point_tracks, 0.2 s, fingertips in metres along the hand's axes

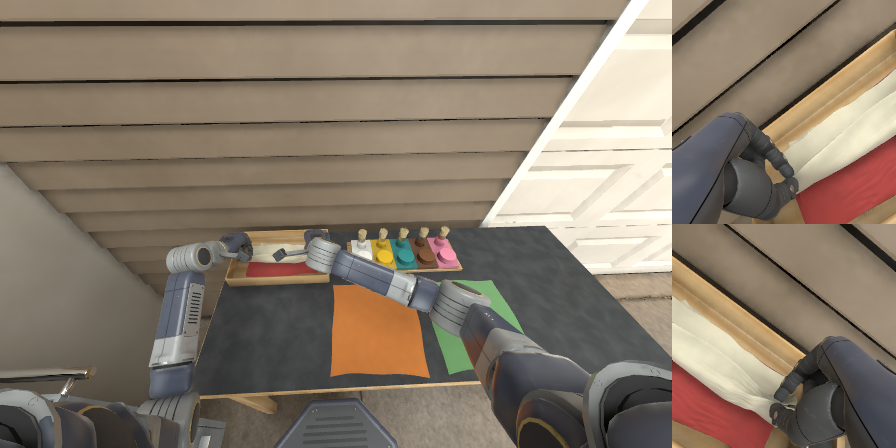R -84 96 742, -12 57 82, -14 -82 55, 0, tips 15 39 123, 16 54 124, 7 45 62, -11 43 56, -22 42 51. L -285 103 736, 10 57 82, -7 82 -56, 0, tips 16 -40 123, 16 -55 124, 7 -45 63, -10 -43 56, -22 -42 51. Base. Camera 671, 0 -70 -72
0: (310.7, 232.6, 0.644)
1: (310.0, 254.6, 0.736)
2: (309.5, 249.2, 0.747)
3 thumb: (0.015, 0.039, 0.123)
4 index: (0.016, 0.054, 0.124)
5 middle: (0.007, 0.045, 0.062)
6 ring: (-0.011, 0.043, 0.056)
7 little: (-0.022, 0.042, 0.051)
10: (230.9, 235.3, 0.637)
11: (247.4, 257.1, 0.730)
12: (249.2, 251.6, 0.741)
13 thumb: (0.016, -0.040, 0.123)
14 index: (0.016, -0.055, 0.124)
15 middle: (0.007, -0.045, 0.063)
16 ring: (-0.010, -0.043, 0.056)
17 little: (-0.022, -0.042, 0.051)
base: (0.000, 0.000, 0.000)

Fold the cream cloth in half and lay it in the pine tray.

0: (310.9, 237.1, 0.647)
1: (310.2, 258.5, 0.739)
2: (309.7, 253.1, 0.750)
3 thumb: (0.016, 0.048, 0.120)
4 index: (0.018, 0.046, 0.120)
5 middle: (0.007, 0.045, 0.063)
7 little: (-0.021, 0.041, 0.051)
10: (231.5, 239.9, 0.641)
11: (247.9, 261.1, 0.733)
12: (249.6, 255.6, 0.745)
13 thumb: (0.016, -0.049, 0.119)
14 index: (0.018, -0.045, 0.121)
16 ring: (-0.010, -0.044, 0.056)
